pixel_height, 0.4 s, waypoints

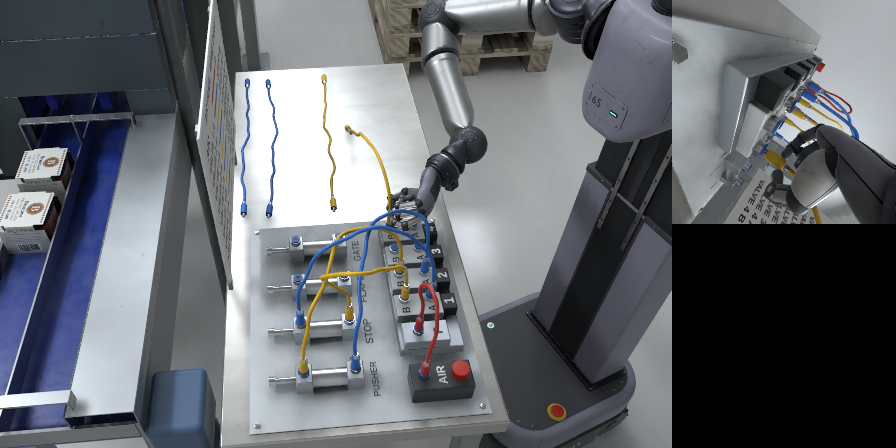R 86 813 789, -93 37 -5, 5 -1 -100, 9, tips 13 24 91, 15 53 91, 5 38 53, -8 36 47. Base. Camera 893, -1 73 69, 100 1 0

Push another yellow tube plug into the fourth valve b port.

R386211089501500500500t500500499i500502500m500499508r500498508 B500500500
